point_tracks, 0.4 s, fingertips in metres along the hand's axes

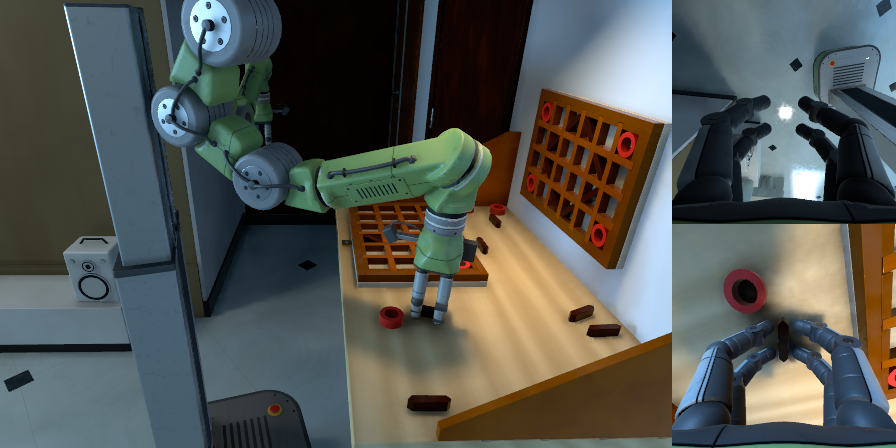R 154 139 716, -5 89 45, 30 -41 86, 20, tips 18 -18 147, 18 18 147, -18 18 147, -18 -18 147. L -239 -250 1430, -1 90 43, 11 43 -90, 30, tips 18 23 147, 18 -23 147, -18 -23 147, -18 23 147. Base. Camera 445, 1 -90 -43
0: (439.4, 243.5, 0.662)
1: (426.2, 313.6, 0.699)
2: (429.0, 299.7, 0.733)
3 thumb: (0.018, -0.018, 0.147)
4 index: (0.018, 0.018, 0.147)
5 middle: (-0.018, 0.018, 0.147)
6 ring: (-0.018, -0.018, 0.147)
10: (260.4, 110.8, 1.378)
11: (262.5, 149.6, 1.407)
12: (263.1, 145.5, 1.452)
13 thumb: (0.018, 0.023, 0.147)
14 index: (0.018, -0.023, 0.147)
15 middle: (-0.018, -0.023, 0.147)
16 ring: (-0.018, 0.023, 0.147)
base: (0.000, 0.000, 0.000)

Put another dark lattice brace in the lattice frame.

0: (440.0, 241.8, 0.661)
1: (426.9, 312.1, 0.698)
2: (429.6, 298.2, 0.732)
4 index: (0.018, 0.019, 0.147)
6 ring: (-0.018, -0.019, 0.147)
10: (260.3, 110.8, 1.378)
11: (262.4, 149.6, 1.407)
12: (263.0, 145.5, 1.452)
